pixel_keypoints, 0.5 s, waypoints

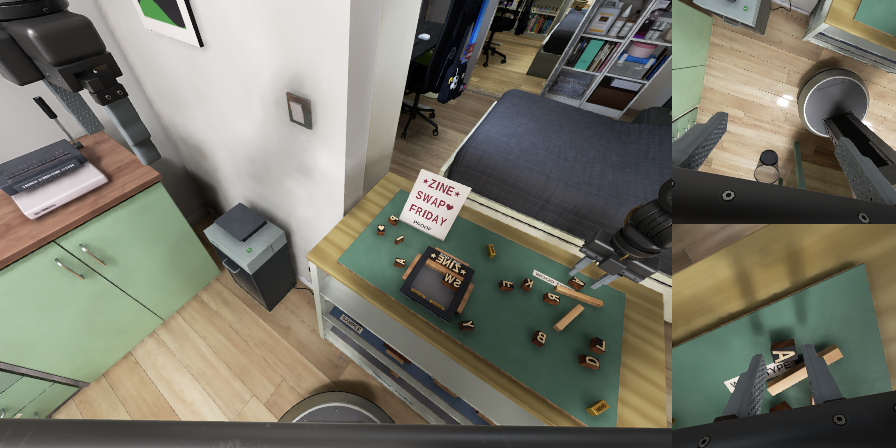R 609 129 645, 0 64 77, 67 57 -48, 38. L -266 -106 320, 0 64 77, 85 41 -33, 110. Camera 628, 0 -64 -77

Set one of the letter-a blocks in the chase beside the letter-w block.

R781541523729570520754593521 L193184500
